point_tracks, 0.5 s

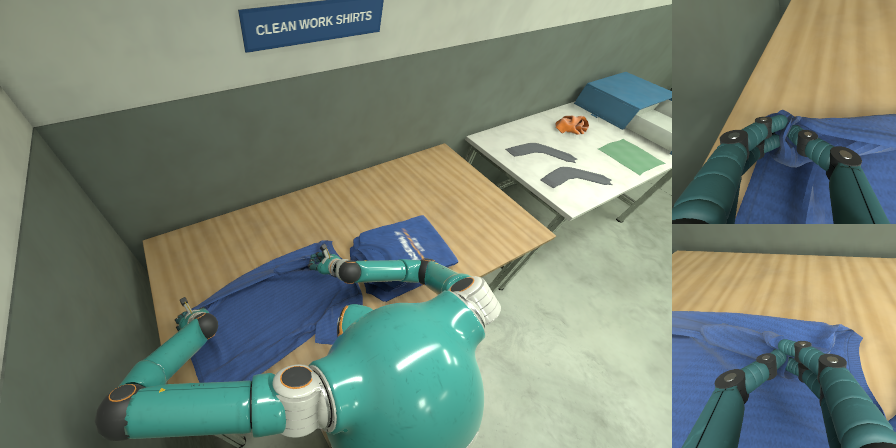R -83 136 1214, -54 -8 84, 76 -48 45, 0, tips 0 -6 146, 12 2 147, -12 6 147. L -505 315 1081, -58 11 81, 72 -40 57, 1, tips 0 12 146, 12 -4 148, -12 -10 145. Base. Camera 1099, 4 -64 -76
0: (329.8, 264.4, 1.114)
1: (311.2, 259.9, 1.210)
2: (315.4, 257.2, 1.219)
3: (0.000, -0.006, 0.146)
4: (0.012, 0.002, 0.147)
5: (-0.012, 0.006, 0.147)
10: (194.8, 319.9, 0.984)
11: (190.1, 313.5, 1.087)
12: (184.0, 317.0, 1.075)
13: (0.000, 0.012, 0.146)
14: (0.012, -0.004, 0.148)
15: (-0.012, -0.010, 0.145)
base: (0.000, 0.000, 0.000)

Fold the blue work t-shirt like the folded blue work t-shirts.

0: (332.8, 276.0, 1.134)
1: (314.1, 269.7, 1.229)
2: (318.2, 267.0, 1.238)
3: (0.000, 0.023, 0.127)
4: (0.012, -0.021, 0.134)
5: (-0.012, -0.018, 0.134)
10: (198.5, 326.0, 0.994)
11: (192.7, 318.8, 1.096)
12: (187.0, 322.1, 1.085)
13: (0.000, -0.003, 0.139)
14: (0.012, 0.009, 0.142)
15: (-0.012, -0.004, 0.143)
